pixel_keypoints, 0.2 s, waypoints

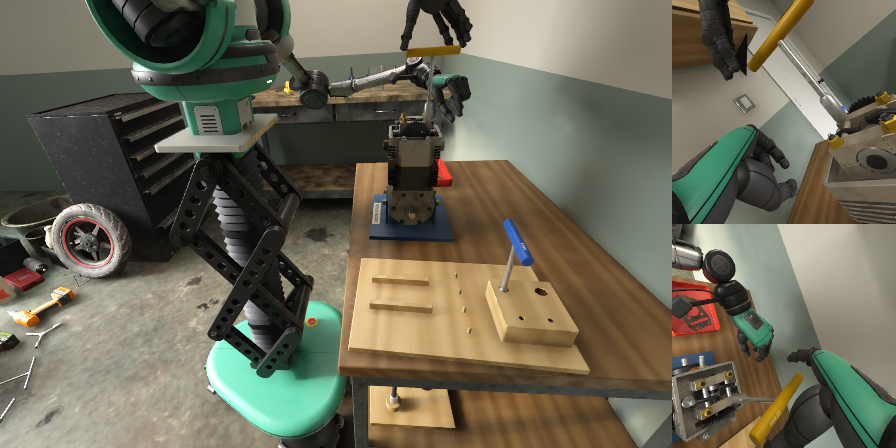R 208 -394 708, 12 96 23, 90 -21 38, 96, tips 16 -21 119, 22 117 119, 4 135 117, -15 130 111, -33 115 94. L 314 -289 839, 30 95 -5, -27 14 95, 7, tips 15 -32 124, 15 -63 125, 6 -44 74, -10 -40 66, -22 -39 60. Base. Camera 1242, -6 -86 -51

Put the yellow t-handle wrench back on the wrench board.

R587148516567233511615231482t500500500i500500500r500499500l499501499 L603273500613340504621331495t500500500i500501500m500500499r500500500l500500500
